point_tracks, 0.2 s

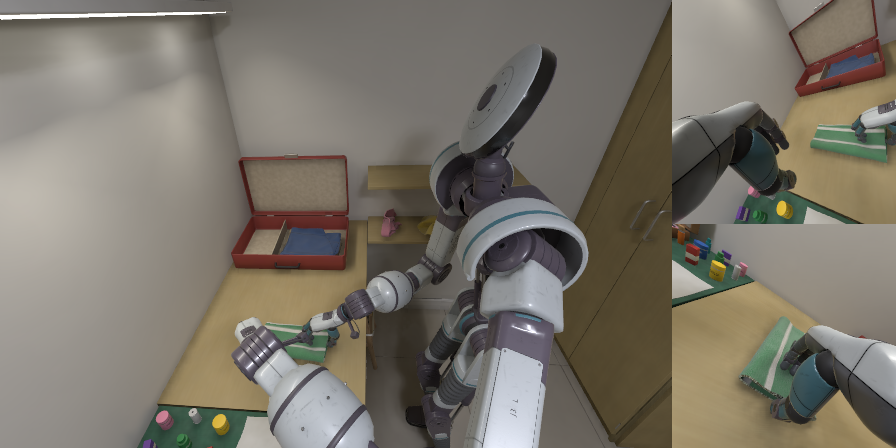R -57 446 1187, -9 81 58, -98 -17 7, 55, tips 21 20 153, 30 96 155, 6 96 155. L -209 348 848, -4 74 67, 57 57 -59, 40, tips 21 -28 153, 30 -88 155, 6 -88 154. Base. Camera 1056, -6 -83 -56
0: (322.1, 320.8, 1.118)
1: (329.6, 342.7, 1.184)
2: (310.1, 338.8, 1.190)
3: (0.021, 0.020, 0.153)
4: (0.030, 0.096, 0.155)
5: (0.006, 0.096, 0.155)
10: (251.7, 328.8, 0.768)
11: (262.4, 360.7, 0.831)
12: (253.0, 342.6, 0.866)
13: (0.021, -0.028, 0.153)
14: (0.030, -0.088, 0.155)
15: (0.006, -0.088, 0.154)
base: (0.000, 0.000, 0.000)

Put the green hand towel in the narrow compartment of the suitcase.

0: (322.0, 321.5, 1.120)
1: (327.7, 343.0, 1.187)
2: (310.6, 339.4, 1.192)
3: (0.021, 0.025, 0.153)
4: (0.030, 0.091, 0.155)
5: (0.006, 0.091, 0.155)
10: (251.4, 328.7, 0.767)
11: (262.2, 360.6, 0.830)
12: (252.8, 342.5, 0.866)
13: (0.021, -0.027, 0.153)
15: (0.006, -0.089, 0.155)
